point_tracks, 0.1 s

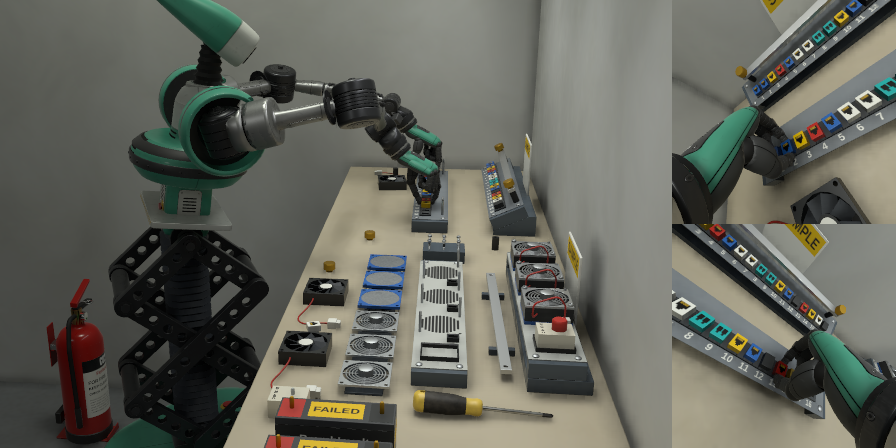R 228 -63 2132, 6 95 29, 99 -1 -15, 6, tips 16 34 123, 15 66 125, 6 45 63, -10 43 56, -22 42 51. L 269 -156 2414, 5 95 31, -99 1 11, 7, tips 14 -31 123, 15 -63 125, 7 -45 63, -10 -43 56, -22 -42 51. Base. Camera 1509, -1 -95 -31
0: (422.5, 152.8, 2.097)
1: (418.7, 198.7, 2.134)
2: (428.9, 198.5, 2.131)
3: (0.016, 0.034, 0.123)
4: (0.015, 0.066, 0.125)
5: (0.006, 0.045, 0.063)
6: (-0.010, 0.043, 0.056)
7: (-0.022, 0.042, 0.051)
10: (427.0, 128.7, 2.377)
11: (422.8, 169.4, 2.415)
12: (432.3, 169.3, 2.412)
13: (0.014, -0.031, 0.123)
14: (0.015, -0.063, 0.125)
15: (0.007, -0.045, 0.063)
16: (-0.010, -0.043, 0.056)
17: (-0.022, -0.042, 0.051)
base: (0.000, 0.000, 0.000)

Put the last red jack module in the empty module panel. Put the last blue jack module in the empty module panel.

0: (423.9, 150.6, 2.096)
1: (419.1, 196.6, 2.132)
2: (429.4, 196.6, 2.128)
3: (0.016, 0.033, 0.123)
4: (0.015, 0.067, 0.125)
6: (-0.011, 0.043, 0.056)
7: (-0.021, 0.041, 0.051)
10: (428.3, 127.1, 2.376)
11: (423.1, 167.8, 2.414)
12: (432.7, 167.8, 2.411)
13: (0.014, -0.030, 0.123)
14: (0.015, -0.064, 0.125)
16: (-0.010, -0.043, 0.055)
17: (-0.021, -0.041, 0.052)
